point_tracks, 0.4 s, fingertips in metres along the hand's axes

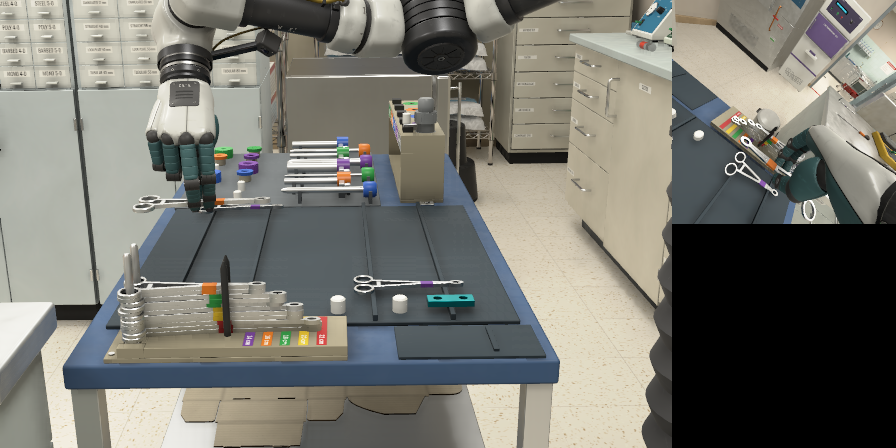R -158 -31 1011, 2 95 30, 8 30 -95, 6, tips 16 36 124, 23 57 125, 7 57 125, -10 43 56, -22 42 51. Base. Camera 426, -1 -95 -31
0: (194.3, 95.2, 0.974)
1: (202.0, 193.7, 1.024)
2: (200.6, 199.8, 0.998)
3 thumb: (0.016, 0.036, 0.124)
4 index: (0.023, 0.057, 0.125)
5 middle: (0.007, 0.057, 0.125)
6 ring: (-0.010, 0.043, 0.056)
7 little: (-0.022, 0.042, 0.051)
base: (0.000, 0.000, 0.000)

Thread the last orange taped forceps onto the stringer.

0: (181.0, 108.5, 0.895)
1: (189.8, 215.4, 0.941)
2: (188.7, 220.9, 0.922)
3 thumb: (0.017, 0.052, 0.118)
4 index: (0.023, 0.050, 0.122)
5 middle: (0.006, 0.048, 0.121)
7 little: (-0.021, 0.041, 0.052)
